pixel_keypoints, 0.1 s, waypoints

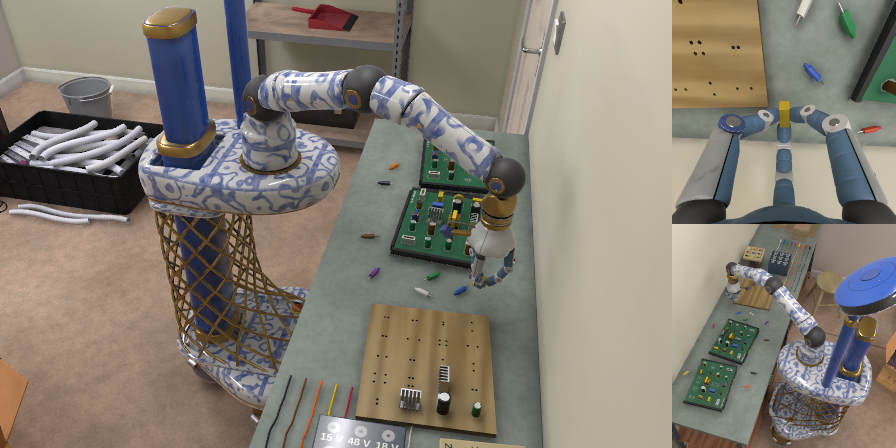R 307 115 1254, -1 79 61, 64 -46 61, 10, tips 0 -13 146, 12 7 146, -11 6 146. Base. Camera 940, 0 -79 -61

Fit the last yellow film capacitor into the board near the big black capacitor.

R656513500643584502648577498t500506497i491495495m508495495 B500523499
